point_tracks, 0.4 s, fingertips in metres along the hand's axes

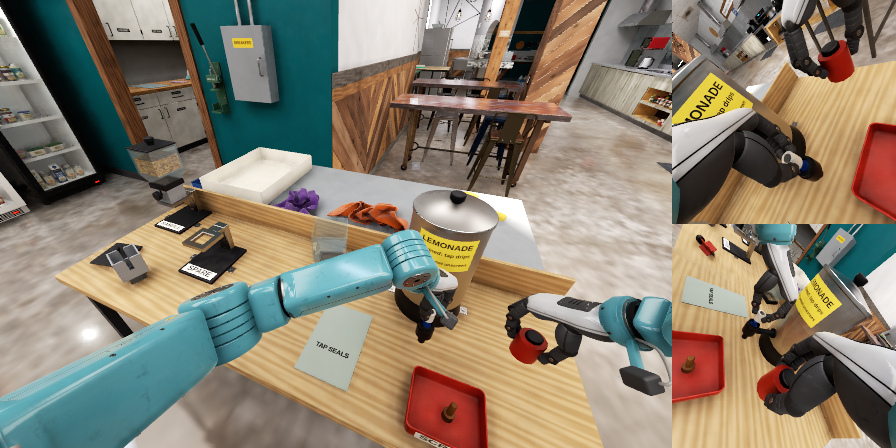R 340 209 452, -1 81 58, -38 -54 75, 36, tips 15 21 124, 24 71 125, 7 72 125. L 197 182 536, 0 82 58, -79 35 -50, 12, tips 15 -31 124, 24 -57 126, 7 -58 125. Base. Camera 1410, 0 -82 -58
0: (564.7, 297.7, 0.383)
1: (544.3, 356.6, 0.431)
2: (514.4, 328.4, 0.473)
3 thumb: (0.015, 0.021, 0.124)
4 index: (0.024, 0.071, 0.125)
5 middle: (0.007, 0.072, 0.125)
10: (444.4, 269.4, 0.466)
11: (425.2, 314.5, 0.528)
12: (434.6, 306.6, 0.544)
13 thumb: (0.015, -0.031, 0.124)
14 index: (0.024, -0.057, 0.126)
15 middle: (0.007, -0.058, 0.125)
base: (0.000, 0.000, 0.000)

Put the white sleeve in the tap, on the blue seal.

0: (564.7, 297.7, 0.383)
1: (540.1, 352.6, 0.437)
2: (517.9, 331.8, 0.468)
3 thumb: (0.016, 0.035, 0.122)
4 index: (0.023, 0.065, 0.124)
5 middle: (0.006, 0.064, 0.123)
10: (442.2, 275.1, 0.475)
11: (425.4, 317.3, 0.539)
12: (431.3, 312.3, 0.549)
13 thumb: (0.017, -0.045, 0.120)
14 index: (0.022, -0.049, 0.123)
15 middle: (0.006, -0.052, 0.123)
